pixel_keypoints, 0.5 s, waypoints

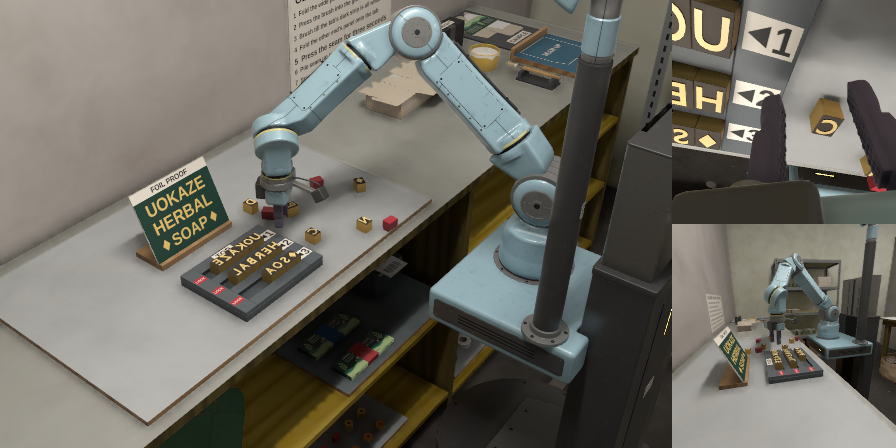R -115 -7 1731, 0 82 58, 15 -57 81, 38. Camera 1064, 0 -82 -57

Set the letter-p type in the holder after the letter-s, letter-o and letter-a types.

R444387548435467551457452542
